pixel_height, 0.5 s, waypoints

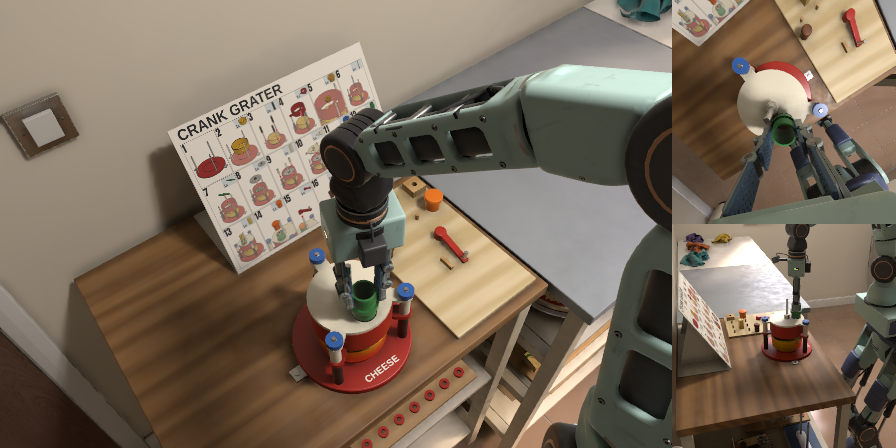R 6 692 448, 0 100 -1, 96 0 28, 36. Base. Camera 889, -4 77 64, 100 5 0

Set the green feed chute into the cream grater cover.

R363292191500500500495 B500500500
